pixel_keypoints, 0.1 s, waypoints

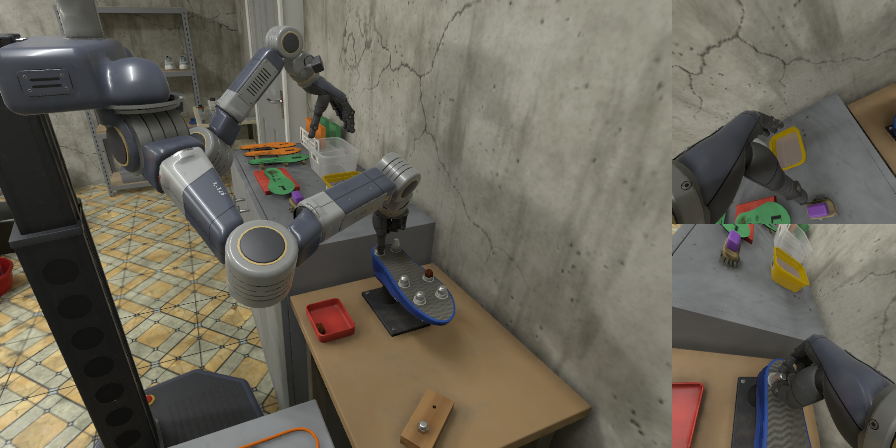R 104 47 878, 0 89 46, 11 -46 88, 9, tips 16 30 124, 16 62 126, 7 45 62, -10 43 56, -22 42 51. L -10 -239 983, 0 88 47, -86 24 -46, 96, tips 15 12 123, 21 -106 124, 4 -106 125, -13 -107 122, -28 -104 102. Base. Camera 608, 0 -89 -47

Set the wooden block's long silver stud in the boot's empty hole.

R547457501544535497544523504t500497500i500504500m500500501r500500501l501499501 L495286500475364500514356500 B500500500
